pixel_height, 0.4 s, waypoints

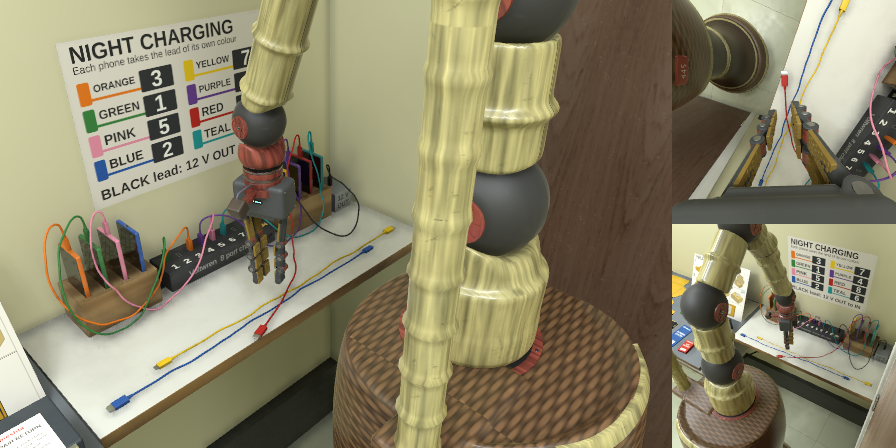R -114 585 833, 1 100 0, -93 0 36, 23. Base. Camera 695, 0 51 86, 100 0 0

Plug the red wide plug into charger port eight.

R267295056500499501500 B500500500
